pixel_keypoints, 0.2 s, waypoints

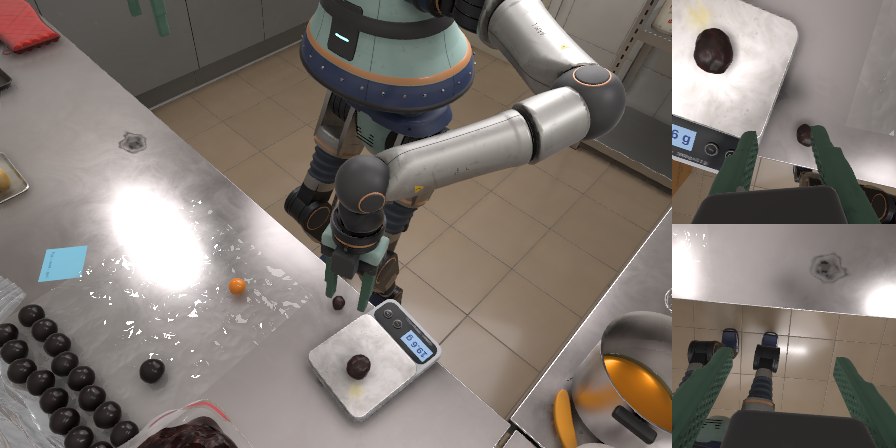R -322 -354 822, -4 64 77, -70 -57 44, 80. L 17 108 721, -7 68 73, -90 -36 25, 41. Camera 705, 4 -64 -77

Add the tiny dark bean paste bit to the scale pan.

R292109500 L511515559487580550522599555
